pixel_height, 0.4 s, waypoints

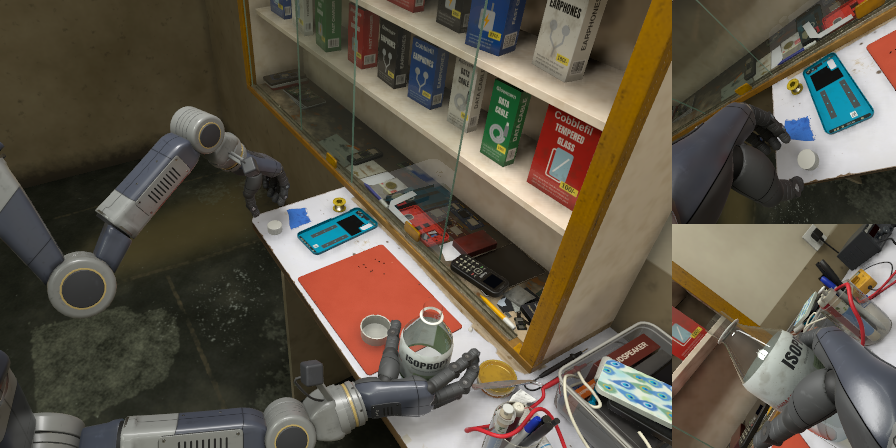R 143 602 464, 53 -7 84, 84 -8 -53, 96, tips 15 -14 122, 21 106 124, 4 106 125, -12 107 122, -27 105 102. L -136 627 824, 0 100 0, -72 0 -70, 43, tips 15 -17 124, 21 -76 125, 4 -75 125, -13 -76 122, -28 -78 109. Camera 699, 0 63 77, 100 0 0

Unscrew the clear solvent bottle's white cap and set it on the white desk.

R432341097t500501500i499500500m500500500r500501500l499501500 L237186125500500500499t500499500i500501500m500500500r500500500l500500500
